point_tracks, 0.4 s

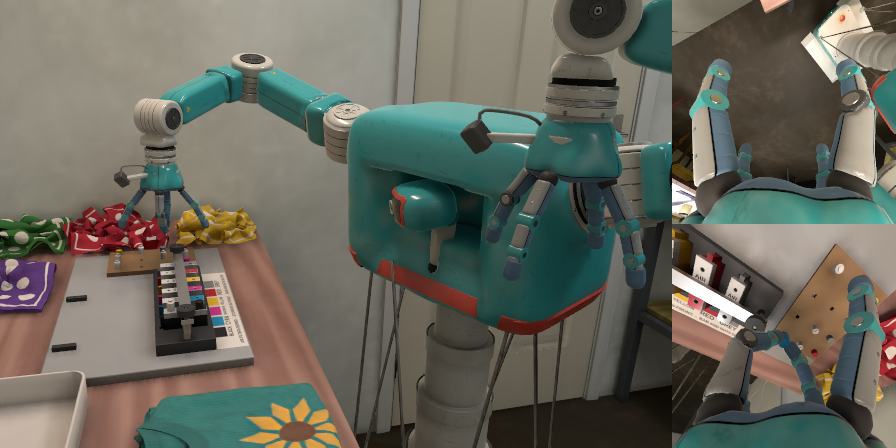R -344 1 1180, -3 96 29, -10 -29 95, 6, tips 0 -10 122, 82 0 119, 0 10 122, -80 0 120. L 211 27 558, -3 96 29, -64 -24 73, 126, tips 0 73 123, 73 0 123, 0 -73 123, -73 0 123. Base. Camera 488, 3 -95 -30
0: (160.2, 164.7, 1.145)
1: (162.4, 225.6, 1.167)
2: (164.7, 221.8, 1.192)
3: (0.000, -0.010, 0.122)
4: (0.082, 0.000, 0.119)
5: (0.000, 0.010, 0.122)
6: (-0.080, 0.000, 0.120)
10: (576.0, 124.2, 0.524)
11: (492.8, 231.8, 0.612)
12: (634.7, 274.9, 0.505)
13: (0.000, 0.073, 0.123)
14: (0.073, 0.000, 0.123)
15: (0.000, -0.073, 0.123)
16: (-0.073, 0.000, 0.123)
base: (0.000, 0.000, 0.000)

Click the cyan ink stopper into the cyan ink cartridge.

0: (171.9, 172.5, 1.054)
1: (174.5, 237.9, 1.079)
2: (176.2, 234.5, 1.098)
3: (0.000, 0.010, 0.109)
4: (0.077, 0.000, 0.121)
5: (0.000, -0.018, 0.101)
6: (-0.075, 0.000, 0.122)
10: (575.7, 124.5, 0.523)
11: (492.6, 232.1, 0.611)
12: (634.5, 275.3, 0.505)
